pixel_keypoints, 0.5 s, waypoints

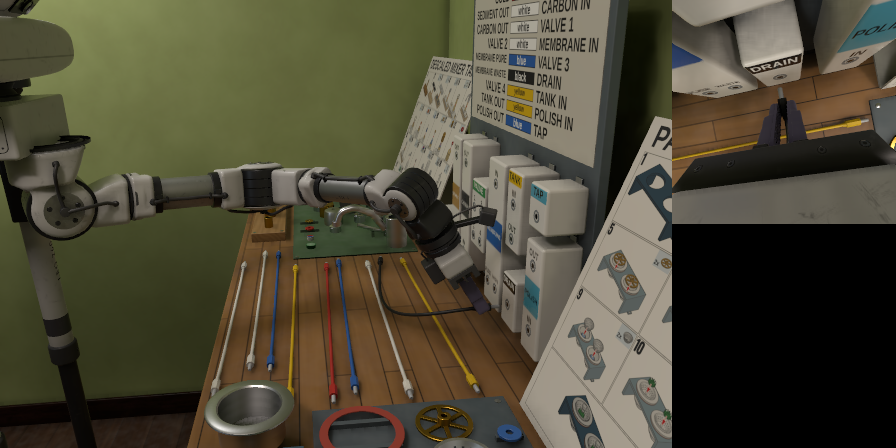R 236 131 935, 54 79 29, 7 30 -95, 11. Base. Camera 505, -4 -95 -31

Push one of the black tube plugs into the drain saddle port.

R619528496652609491656616502 B500500500
